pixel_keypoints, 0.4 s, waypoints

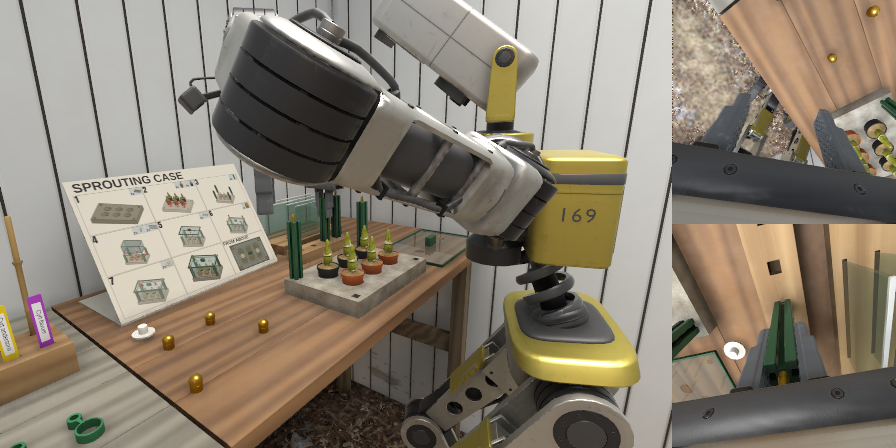R -33 -33 1102, 2 97 25, -78 -14 61, 22. L -97 -33 523, 2 97 25, -13 -24 96, 64. Base. Camera 1156, -2 -97 -25

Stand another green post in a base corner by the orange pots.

R487404490492466493483465487 L424329500431455500428472500 B500500500
